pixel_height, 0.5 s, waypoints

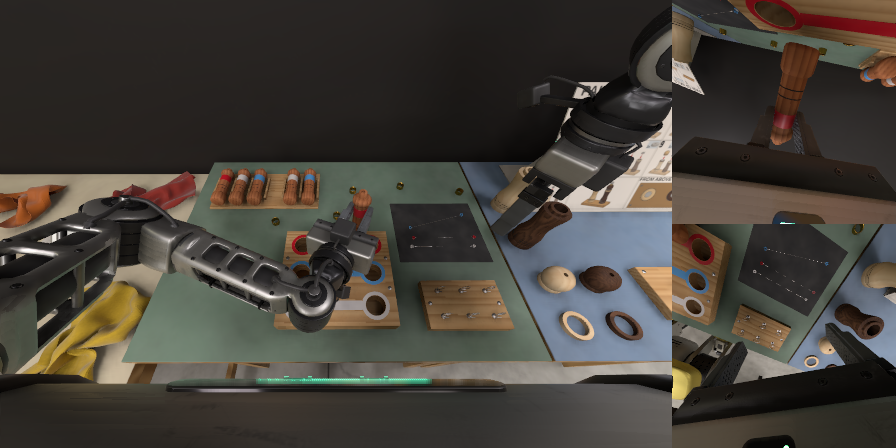R 292 274 226, 0 100 0, 76 0 65, 110. L 47 349 275, 39 17 91, -92 4 39, 27. Base. Head 0 55. Camera 485, 0 82 57, 100 0 0

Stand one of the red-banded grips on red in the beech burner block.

R520205212 L373223132519504496473 B500500500
